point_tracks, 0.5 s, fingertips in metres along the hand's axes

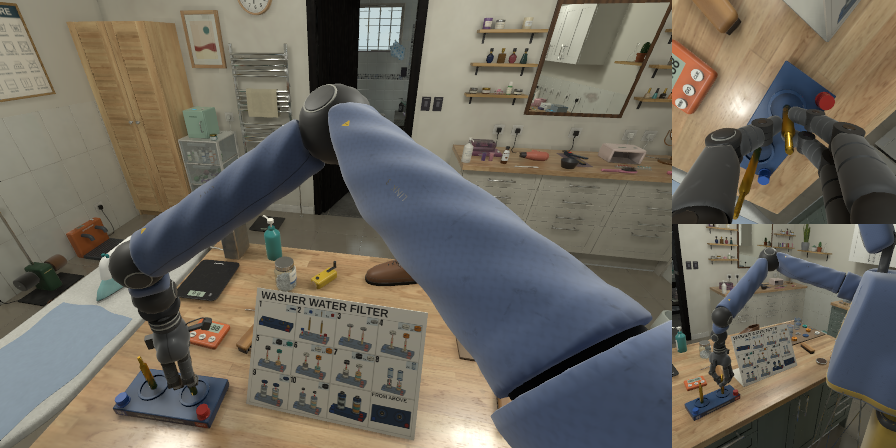R -366 366 748, -1 86 51, 38 48 -79, 1, tips 0 -12 176, 15 15 178, -15 8 177. Base. Camera 801, 0 -86 -51
0: (172.8, 340.1, 0.686)
1: (185.6, 368.8, 0.756)
2: (185.5, 376.2, 0.740)
3 thumb: (0.000, -0.012, 0.176)
4 index: (0.015, 0.015, 0.178)
5 middle: (-0.015, 0.008, 0.177)
base: (0.000, 0.000, 0.000)

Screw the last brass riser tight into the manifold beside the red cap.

0: (174.7, 340.6, 0.685)
1: (191.4, 370.1, 0.753)
2: (183.8, 376.3, 0.740)
3 thumb: (0.000, -0.004, 0.173)
4 index: (0.015, 0.009, 0.176)
5 middle: (-0.015, 0.005, 0.176)
